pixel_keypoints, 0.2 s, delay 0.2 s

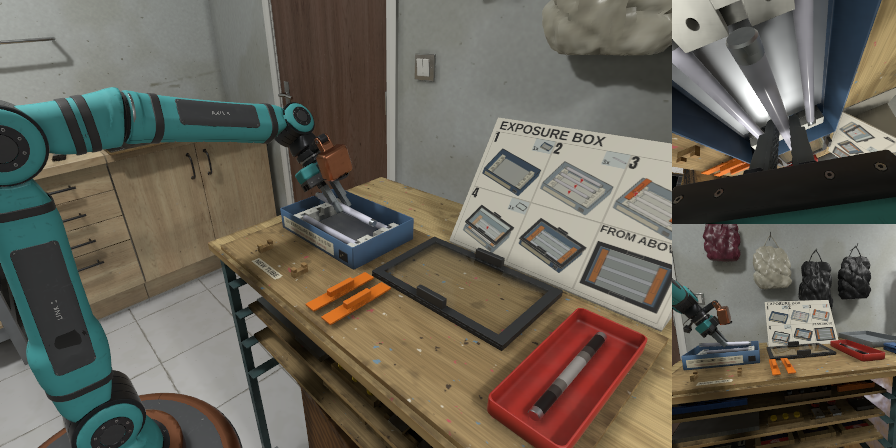R 15 -45 985, 53 85 6, 75 -50 42, 15. Base. Camera 498, -6 -89 -46

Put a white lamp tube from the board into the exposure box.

R479418509502484512507477506 B500500500
